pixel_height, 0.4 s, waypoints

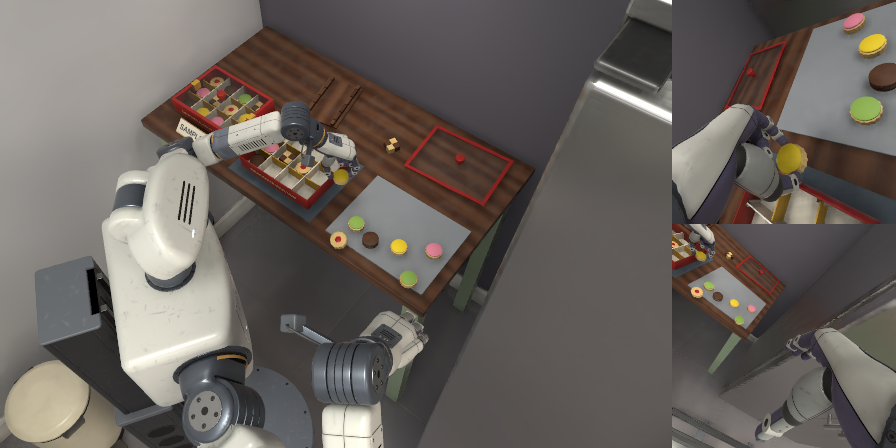R 55 838 312, 0 100 0, 58 0 81, 96, tips 15 -12 123, 21 106 124, 4 106 125, -13 107 122, -28 104 102. L -3 1162 926, 0 100 1, -99 0 -11, 23, tips 15 -20 124, 15 -73 125, 7 -44 67, -10 -41 60, -22 -40 54. Base. Camera 1238, -1 83 55, 100 1 0

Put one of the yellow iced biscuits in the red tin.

R378354400 L319165076500500500485t500494499i500505499m500500500r500500500l500500500 B500500500
